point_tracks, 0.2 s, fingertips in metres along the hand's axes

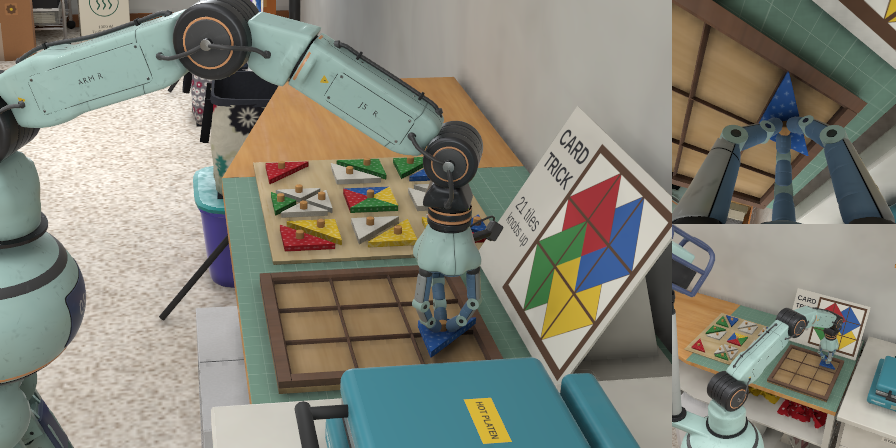R 151 136 1585, -2 91 42, 14 42 -90, 8, tips 0 -11 147, 11 6 147, -11 6 147. Base. Camera 842, 2 -91 -42
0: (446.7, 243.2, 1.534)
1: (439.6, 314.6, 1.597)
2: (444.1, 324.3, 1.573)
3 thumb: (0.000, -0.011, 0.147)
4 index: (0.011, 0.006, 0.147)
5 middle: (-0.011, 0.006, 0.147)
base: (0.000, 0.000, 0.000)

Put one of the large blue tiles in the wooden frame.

0: (444.8, 244.5, 1.534)
1: (438.5, 317.3, 1.593)
2: (441.7, 324.3, 1.575)
3 thumb: (0.000, 0.004, 0.139)
4 index: (-0.008, -0.005, 0.134)
5 middle: (0.008, -0.005, 0.134)
